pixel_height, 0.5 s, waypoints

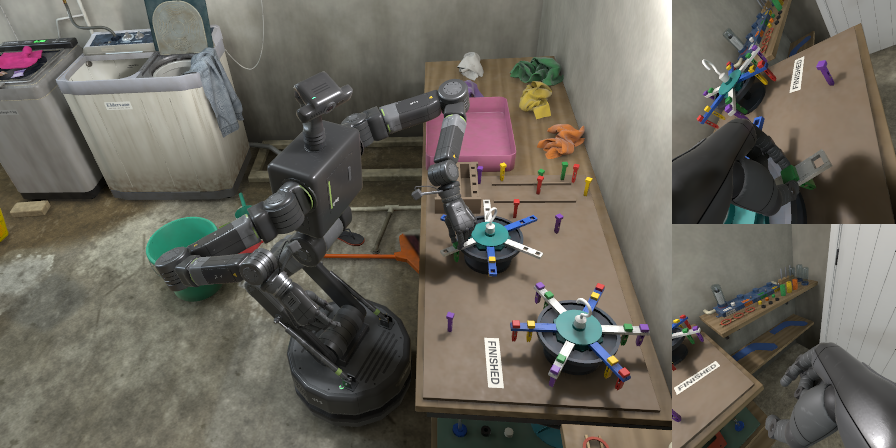R -134 1083 882, 62 76 20, 31 -1 -95, 23, tips 14 20 124, 15 74 125, 7 43 74, -10 41 66, -21 40 60. L 231 1220 1243, 1 100 -1, -39 2 92, 7, tips 15 -32 124, 15 -63 126, 7 -45 63, -11 -43 56, -22 -42 51. Base. Camera 1352, -8 66 75, 99 12 0

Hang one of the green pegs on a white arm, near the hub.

R332315270500500500501t500500500i500500500m500500500r500500500l500500500 L456242133500500500510t500508500i500494500m500500503r500501502l501500501 B500500500
